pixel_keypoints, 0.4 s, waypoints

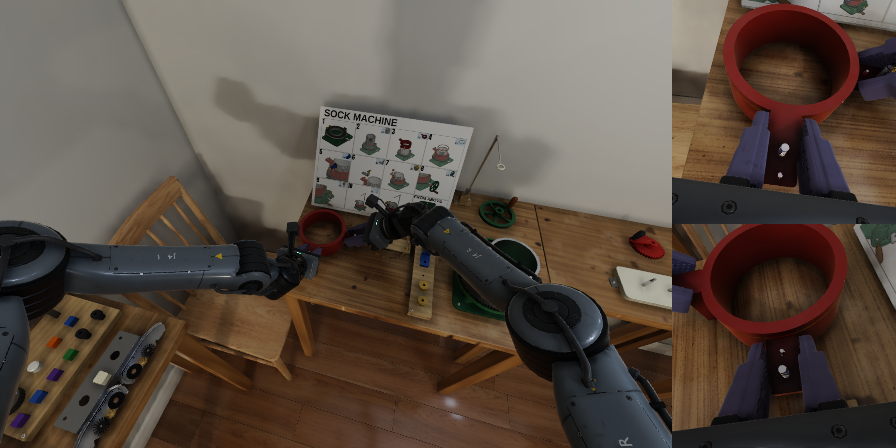R 45 37 818, -71 22 67, 31 -75 58, 28. L -67 74 772, 23 -16 96, 95 25 -19, 28. Base. Camera 714, 0 -60 -80

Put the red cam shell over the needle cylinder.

R550496423513511448516502429 L446538437473525446466521441
